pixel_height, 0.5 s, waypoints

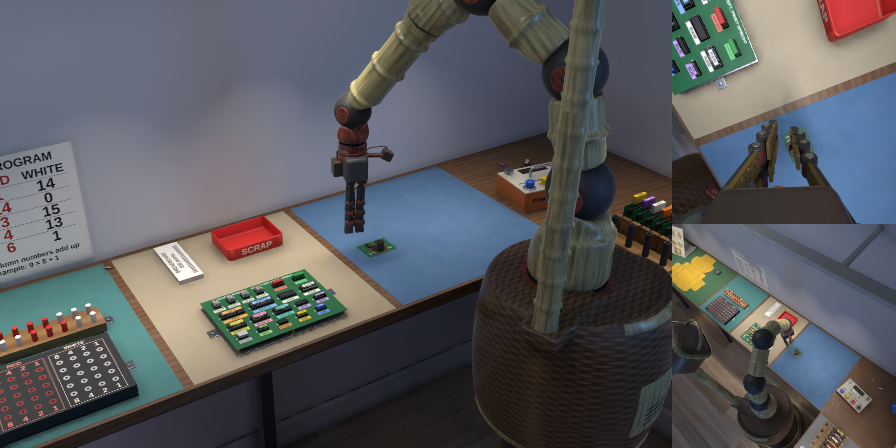R 27 891 1597, -1 100 -1, -21 1 98, 20. Base. Camera 990, -1 49 87, 100 1 0

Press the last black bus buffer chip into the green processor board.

R404191099501535499500 B500500500
